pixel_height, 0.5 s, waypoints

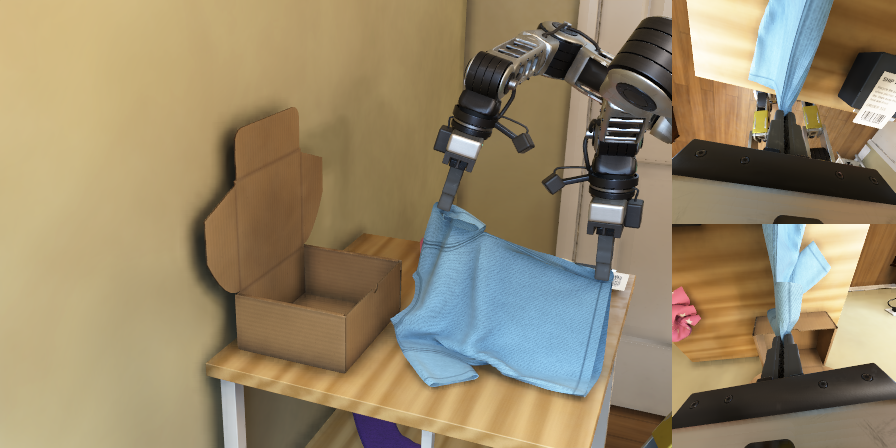R 174 402 1219, -26 96 6, -26 -1 -97, 3. L 400 479 1120, 1 100 -1, 41 1 91, 3. Base. Camera 652, 0 34 94, 100 0 0

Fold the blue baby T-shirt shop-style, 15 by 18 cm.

R446204244500500500498 L602272166500501500497 B500500500
